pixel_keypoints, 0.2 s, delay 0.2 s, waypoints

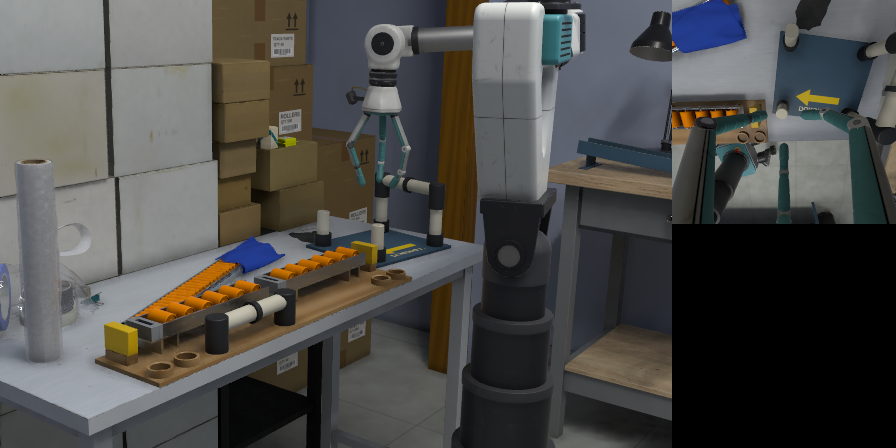R 91 -94 1962, -4 97 24, 93 -5 37, 60, tips 0 -36 200, 32 18 199, -32 18 200. Base. Camera 1307, 2 -97 -24

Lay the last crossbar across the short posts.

R530363468508448470547448466t500500500i500500500m500500500 B500500501
